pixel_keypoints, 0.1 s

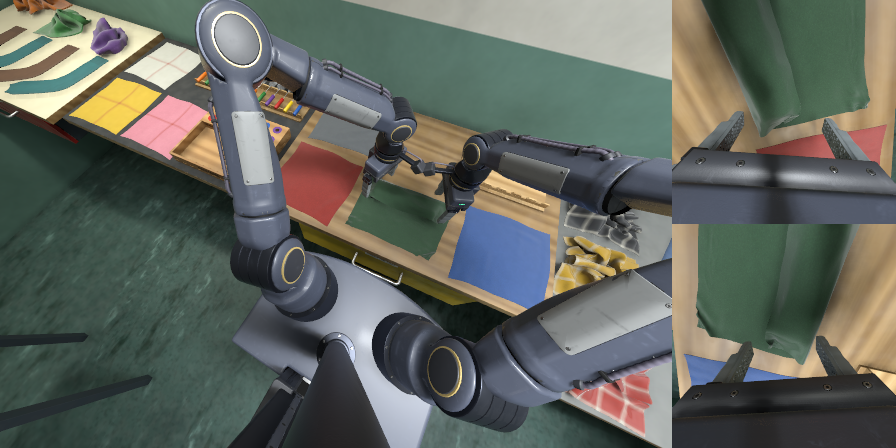R 298 -53 651, 0 41 91, 10 -91 41, 81. L 127 -125 683, 0 41 91, -73 62 -28, 101. Base. Head 30 66. Camera 1464, 0 -40 -92

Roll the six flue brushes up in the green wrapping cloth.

R619429511597494503601439515 L555395500533459494558415506 B500500500
